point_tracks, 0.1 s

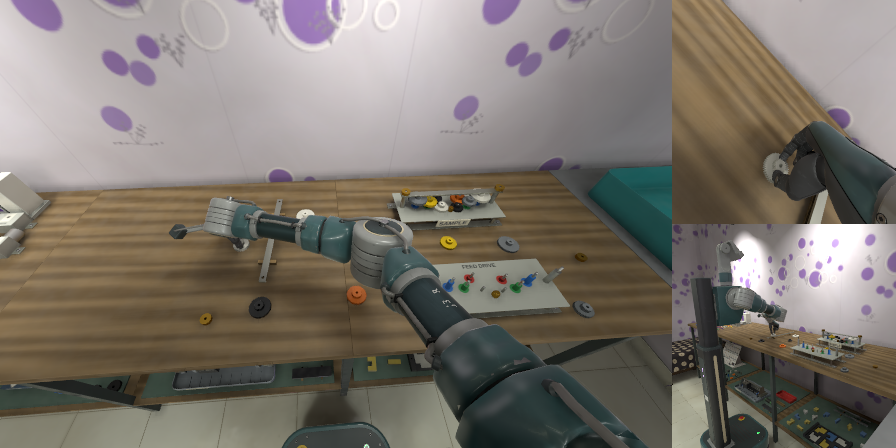R -277 50 721, -1 67 74, -32 -70 64, 5, tips 15 33 123, 16 63 125, 7 44 71, -10 40 63, -21 39 57. Base. Camera 592, 0 -67 -74
0: (225.8, 210.7, 0.632)
1: (239.3, 243.6, 0.713)
2: (238.6, 237.0, 0.729)
3: (0.015, 0.033, 0.123)
4: (0.016, 0.063, 0.125)
5: (0.007, 0.044, 0.071)
6: (-0.010, 0.040, 0.063)
7: (-0.021, 0.039, 0.057)
base: (0.000, 0.000, 0.000)

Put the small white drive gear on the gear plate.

0: (225.2, 209.4, 0.629)
1: (238.8, 241.9, 0.711)
2: (238.2, 236.7, 0.724)
3: (0.016, 0.041, 0.121)
4: (0.017, 0.055, 0.123)
5: (0.007, 0.044, 0.068)
6: (-0.010, 0.040, 0.060)
7: (-0.021, 0.039, 0.055)
